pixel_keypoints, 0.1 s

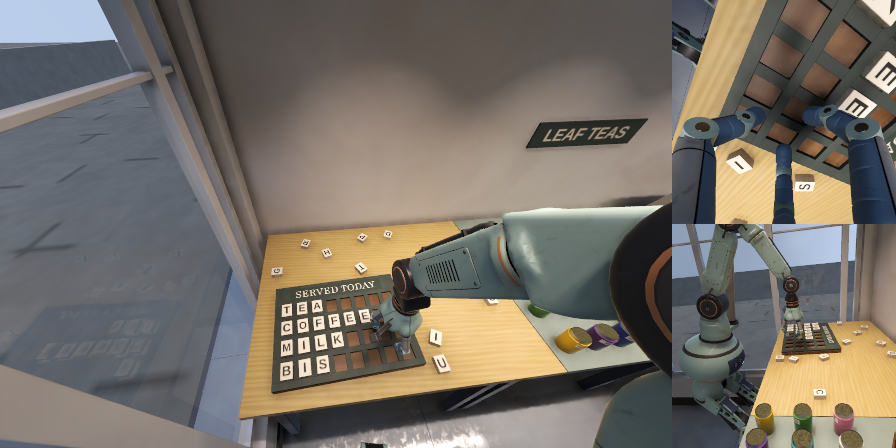R 148 284 585, -1 74 67, -17 -66 73, 43, tips 0 -30 147, 26 15 147, -26 15 146. Base. Camera 671, 0 -75 -66

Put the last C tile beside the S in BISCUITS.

R587613532580663534571632522t500501500i500501500m500500500 B500500500
